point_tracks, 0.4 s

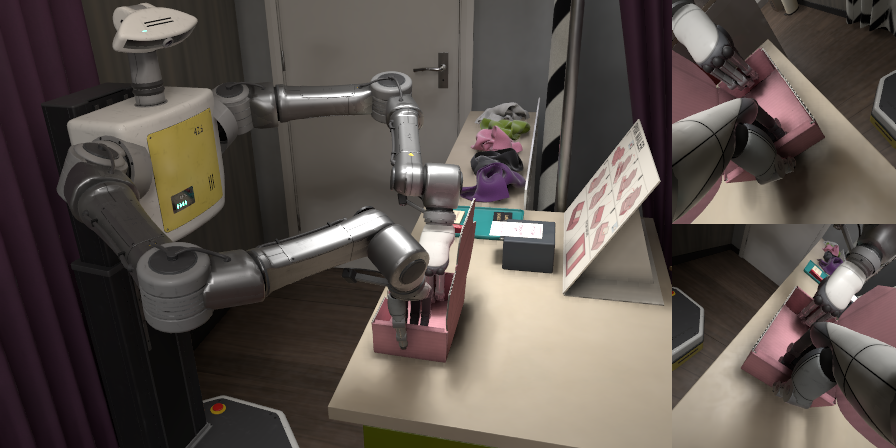R 128 209 1196, 3 94 33, 34 -32 89, 7, tips 16 36 133, 24 58 135, 7 60 134, -11 60 130. L 197 142 1374, 13 80 58, 30 -59 75, 8, tips 16 -36 133, 24 -60 135, 6 -61 133, -11 -60 132. Base. Camera 1581, -7 -91 -41
0: (404.6, 277.0, 1.156)
1: (402.6, 340.3, 1.184)
2: (406.1, 333.4, 1.207)
3: (0.016, 0.036, 0.133)
4: (0.024, 0.058, 0.135)
5: (0.007, 0.060, 0.134)
6: (-0.011, 0.060, 0.130)
10: (425.3, 245.5, 1.304)
11: (429.6, 285.7, 1.384)
12: (427.1, 294.5, 1.364)
13: (0.016, -0.036, 0.133)
14: (0.024, -0.060, 0.135)
15: (0.006, -0.061, 0.133)
16: (-0.011, -0.060, 0.132)
base: (0.000, 0.000, 0.000)

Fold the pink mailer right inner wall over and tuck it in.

0: (405.3, 281.0, 1.158)
1: (403.6, 343.4, 1.187)
2: (406.2, 338.3, 1.205)
3: (0.014, 0.061, 0.124)
4: (0.022, 0.042, 0.128)
5: (0.006, 0.054, 0.131)
6: (-0.011, 0.059, 0.130)
10: (425.3, 240.8, 1.302)
11: (430.0, 280.1, 1.385)
12: (426.6, 291.9, 1.357)
13: (0.015, -0.031, 0.133)
14: (0.025, -0.068, 0.135)
15: (0.006, -0.069, 0.134)
16: (-0.011, -0.066, 0.132)
